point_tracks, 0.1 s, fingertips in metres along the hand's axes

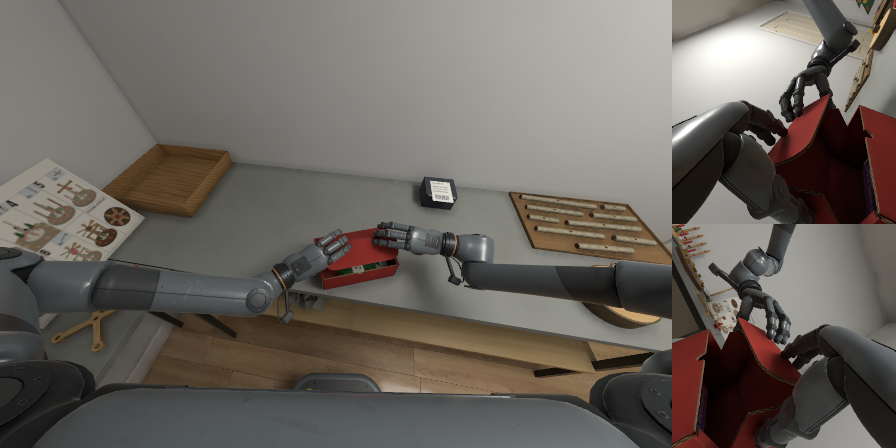R 151 51 642, -68 -2 73, -70 -26 -66, 85, tips 16 -1 124, 29 101 125, 6 99 125, -17 94 121. L -13 77 616, 41 -22 88, -74 49 47, 87, tips 17 5 123, 28 -98 125, 6 -99 124, -17 -99 121. Base. Head 1 52. Camera 1467, 0 -62 -78
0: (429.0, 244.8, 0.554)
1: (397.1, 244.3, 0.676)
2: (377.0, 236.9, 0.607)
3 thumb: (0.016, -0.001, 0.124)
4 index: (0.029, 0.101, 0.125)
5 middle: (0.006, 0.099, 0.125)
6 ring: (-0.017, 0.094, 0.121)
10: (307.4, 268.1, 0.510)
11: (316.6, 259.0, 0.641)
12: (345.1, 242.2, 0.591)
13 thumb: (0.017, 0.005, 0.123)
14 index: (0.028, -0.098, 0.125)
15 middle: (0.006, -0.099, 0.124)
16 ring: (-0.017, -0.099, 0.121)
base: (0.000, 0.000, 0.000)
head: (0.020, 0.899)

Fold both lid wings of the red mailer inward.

0: (426.8, 247.3, 0.554)
1: (394.9, 244.5, 0.673)
2: (377.2, 238.1, 0.615)
3 thumb: (0.018, 0.001, 0.125)
4 index: (0.028, 0.093, 0.126)
5 middle: (0.006, 0.098, 0.124)
10: (306.7, 265.0, 0.520)
11: (316.7, 255.9, 0.651)
12: (345.3, 240.9, 0.598)
16 ring: (-0.018, -0.099, 0.121)
